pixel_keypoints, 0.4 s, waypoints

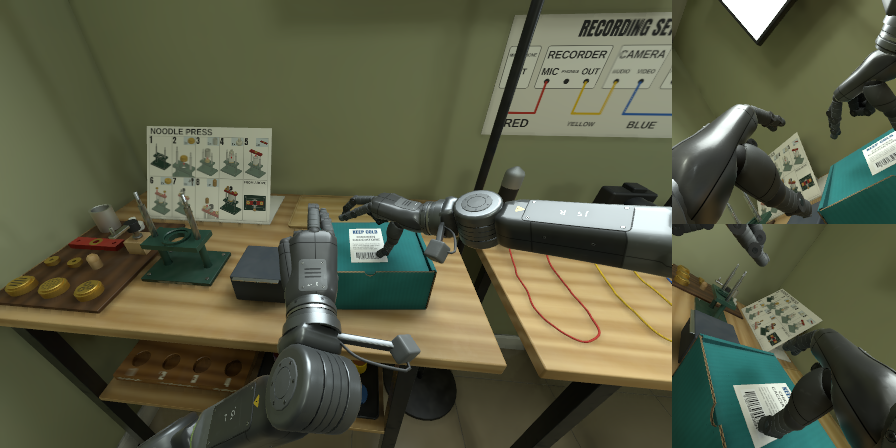R 59 22 568, -45 50 74, -67 -73 9, 95, tips 15 -5 123, 23 104 125, 6 106 125, -10 40 66, -21 39 60. L -30 39 448, -12 -8 99, -1 100 8, 96, tips 15 12 123, 24 -105 125, 7 -106 125, -10 -40 66, -21 -39 60. Base. Head 6 29. Camera 491, -1 -83 -56

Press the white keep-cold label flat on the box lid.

R566452474550536477509471478t502497499i500501499m500500500r500500500l500500500 L487558499t500500501i500499499m500500500r500500499l500499499 B500500500 E500500
